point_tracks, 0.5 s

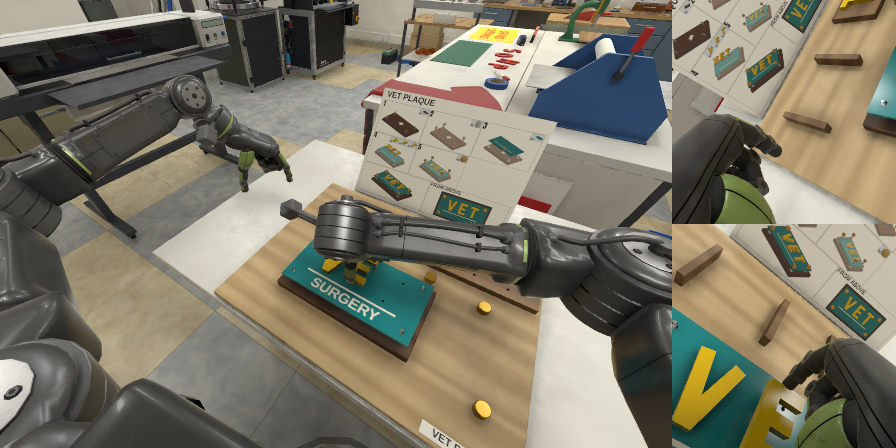R 51 80 543, 0 71 70, 54 -59 60, 44, tips 15 6 124, 15 86 125, 6 45 62, -10 43 56, -22 42 51. L -158 -97 631, 0 71 70, -93 26 -27, 61, tips 15 5 124, 15 -98 125, 6 -44 74, -10 -40 66, -21 -39 59. Base. Camera 532, 0 -71 -70
0: (365.5, 220.0, 0.459)
1: (352.5, 274.9, 0.524)
2: (368.1, 252.9, 0.562)
3: (0.015, 0.006, 0.124)
4: (0.015, 0.086, 0.125)
5: (0.006, 0.045, 0.062)
6: (-0.010, 0.043, 0.056)
7: (-0.022, 0.042, 0.051)
10: (256.3, 131.6, 0.547)
11: (248.9, 184.9, 0.620)
12: (283.7, 177.2, 0.642)
13: (0.015, 0.005, 0.124)
14: (0.015, -0.098, 0.125)
15: (0.006, -0.044, 0.074)
16: (-0.010, -0.040, 0.066)
17: (-0.021, -0.039, 0.059)
base: (0.000, 0.000, 0.000)

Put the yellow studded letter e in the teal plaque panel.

0: (364.4, 223.6, 0.465)
1: (354.2, 274.3, 0.536)
2: (366.2, 257.6, 0.564)
3: (0.016, 0.024, 0.123)
4: (0.016, 0.070, 0.124)
6: (-0.010, 0.044, 0.055)
7: (-0.021, 0.041, 0.051)
10: (256.0, 131.7, 0.548)
11: (248.6, 185.0, 0.621)
12: (283.4, 177.3, 0.642)
17: (-0.021, -0.040, 0.060)
